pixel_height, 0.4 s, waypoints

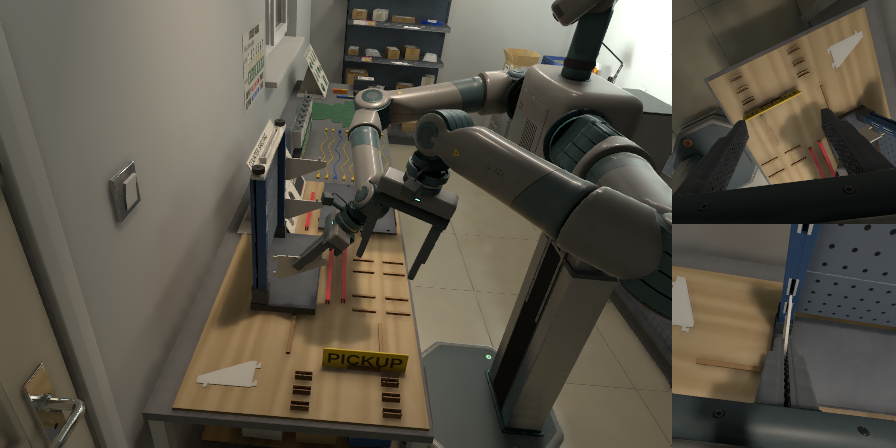R -46 694 916, -64 77 2, 4 0 100, 2. L 129 479 658, -19 98 7, -93 -21 31, 90. Base. Camera 861, 4 53 85, 100 -7 0

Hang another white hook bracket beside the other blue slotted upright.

R290261168500500500498 L386259382500500500500 B500500500
